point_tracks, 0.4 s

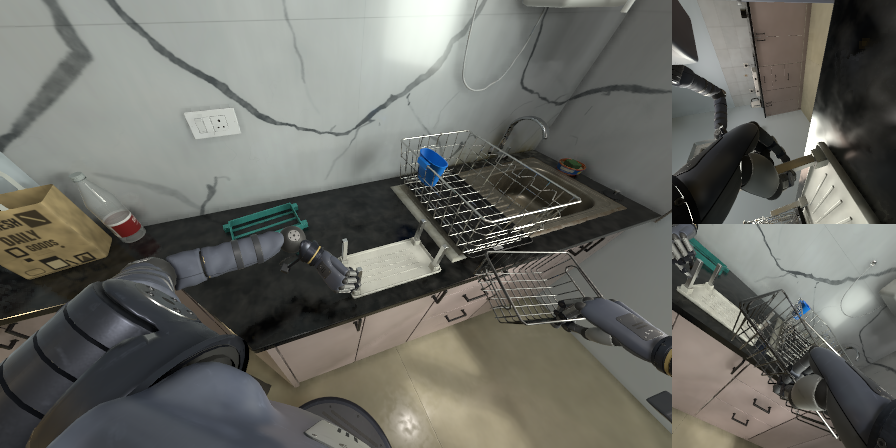R 472 210 471, 1 46 89, -25 -86 45, 0, tips 13 51 122, 21 47 124, 4 52 126, -12 47 120, -27 52 109. L 58 166 653, 78 22 58, -31 -68 67, 3, tips 16 -33 124, 16 -59 125, 6 -44 68, -10 -41 60, -22 -41 55. Base. Head 30 46. Camera 846, 0 -70 -72
0: (624.6, 318.3, 0.364)
1: (562.8, 328.1, 0.466)
2: (556.2, 318.0, 0.475)
3: (0.013, 0.051, 0.122)
4: (0.021, 0.047, 0.124)
5: (0.004, 0.052, 0.126)
6: (-0.012, 0.047, 0.120)
7: (-0.027, 0.052, 0.109)
10: (321.2, 276.4, 0.583)
11: (353.4, 276.4, 0.661)
12: (356.3, 283.2, 0.646)
13: (0.016, -0.033, 0.124)
14: (0.016, -0.059, 0.125)
15: (0.006, -0.044, 0.068)
16: (-0.010, -0.041, 0.060)
17: (-0.022, -0.041, 0.055)
base: (0.000, 0.000, 0.000)
head: (0.532, 0.800)

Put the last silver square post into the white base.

0: (625.1, 318.5, 0.363)
1: (562.9, 328.0, 0.466)
2: (556.3, 317.9, 0.475)
3: (0.016, 0.061, 0.118)
4: (0.021, 0.043, 0.123)
5: (0.004, 0.048, 0.123)
6: (-0.012, 0.045, 0.120)
7: (-0.027, 0.051, 0.109)
10: (321.1, 278.1, 0.588)
11: (353.3, 278.4, 0.665)
12: (355.8, 284.2, 0.651)
13: (0.016, -0.037, 0.123)
14: (0.016, -0.055, 0.124)
16: (-0.010, -0.041, 0.059)
17: (-0.021, -0.041, 0.055)
head: (0.529, 0.799)
